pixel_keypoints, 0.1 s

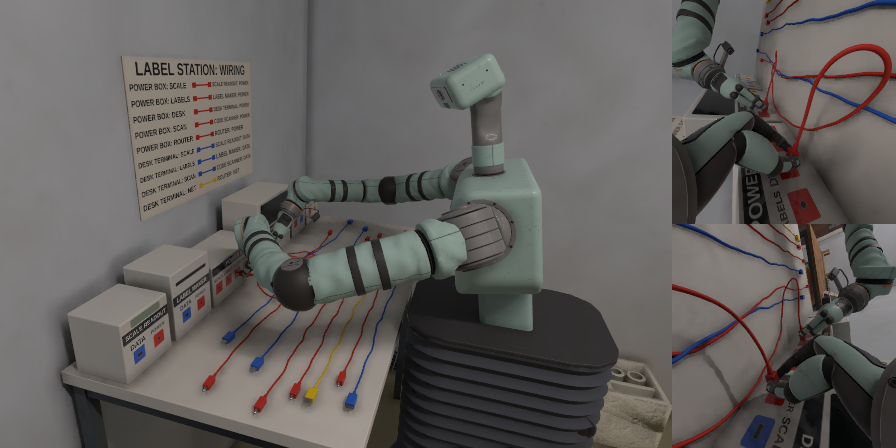R -194 75 1303, -48 79 37, -18 33 -93, 3, tips 15 28 104, 14 48 105, 5 38 53. L -238 128 1160, -50 75 44, -32 31 -90, 1, tips 14 -30 105, 14 -51 105, 5 -37 55. Base. Camera 574, 4 -94 -34

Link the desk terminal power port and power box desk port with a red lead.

R452488501435535498434537504t501520492i504482492m500500501 L429521500409571503412568497t501482493i503518493m500500499
